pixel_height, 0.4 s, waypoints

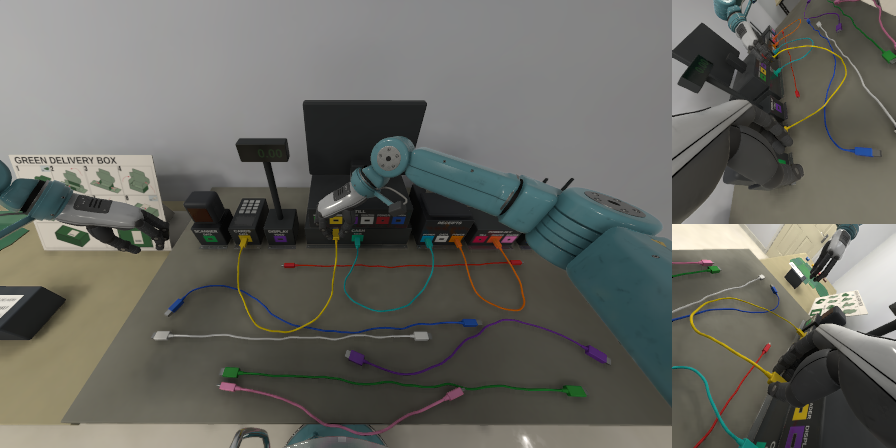R -1 398 358, 0 100 3, -100 0 -1, 11, tips 15 34 124, 21 59 126, 4 60 125. L -394 365 293, -4 99 9, -94 0 -35, 28, tips 15 -25 124, 21 -69 126, 4 -68 126. Base. Head 0 46. Camera 518, 0 72 70, 100 0 0

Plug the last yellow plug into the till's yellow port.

R335227112501501500489t502520493i499487494m500494497 L145245153500500500501t500499500i500501500m500501500 B500500500 E500500
